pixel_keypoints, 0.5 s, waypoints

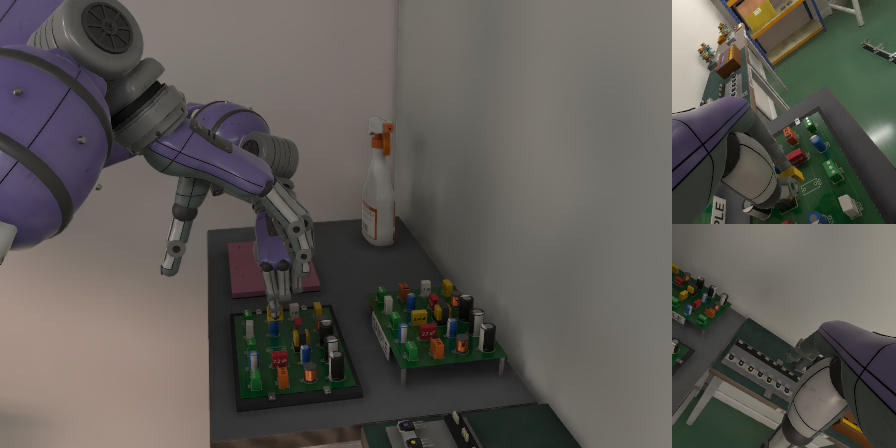R -93 33 632, 1 93 37, 99 -6 14, 96, tips 15 -12 123, 21 106 124, 4 106 125, -13 107 122. L -88 119 980, 2 94 33, -23 -31 92, 0, tips 15 -35 124, 16 -55 125, 6 -44 63, -10 -42 56. Base. Camera 546, -1 -93 -37

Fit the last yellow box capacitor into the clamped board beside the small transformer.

R391361500 L435541504438650506439662502t502484494i503517493m500500500r500500500 B500500500
